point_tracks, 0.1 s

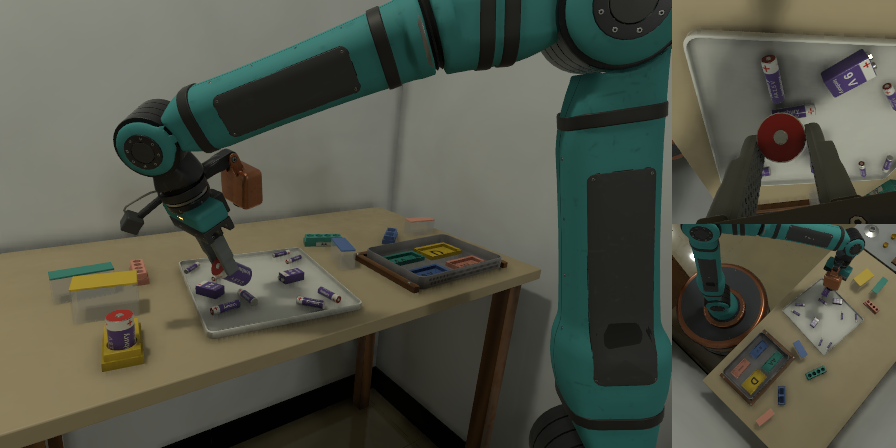R -183 62 703, 25 79 56, -70 -25 67, 33. Camera 367, 6 -95 -29
0: (189.4, 200.4, 0.636)
1: (230.6, 266.3, 0.685)
2: (213.5, 256.3, 0.720)

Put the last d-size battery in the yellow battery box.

0: (186.7, 191.7, 0.630)
1: (213.6, 265.1, 0.672)
2: (198.2, 257.5, 0.698)
